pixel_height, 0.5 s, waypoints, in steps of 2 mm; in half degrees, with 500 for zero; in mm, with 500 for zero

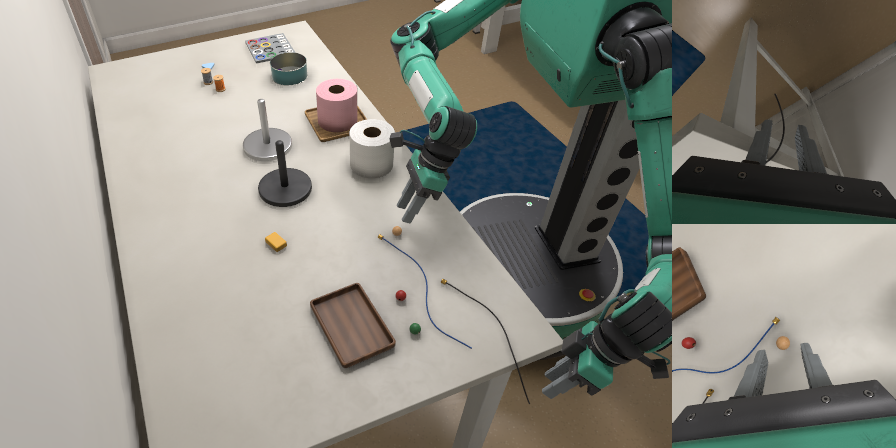R 124 833 847, -40 90 -17, -12 13 98, 42. L 352 896 472, -45 89 0, -40 -20 -89, 30. Camera 1676, -2 72 70, 100 3 0

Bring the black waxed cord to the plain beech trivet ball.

R406212420502498504500 L551386385504496498500
